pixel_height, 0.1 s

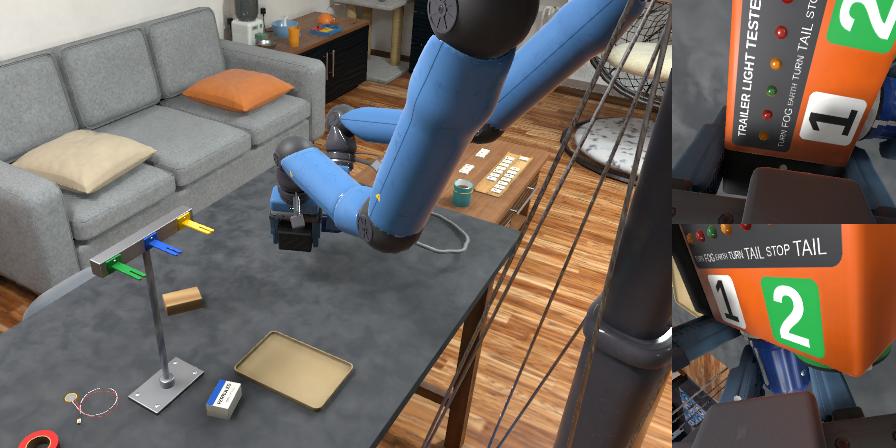R 9 719 1168, -8 83 -55, 5 56 83, 37. L -70 733 1137, -1 97 23, 100 3 -8, 74. Base. Camera 860, 1 52 85, 100 -2 0

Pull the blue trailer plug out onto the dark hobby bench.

R340224141499501498463 L293236127500497500490 B500500500
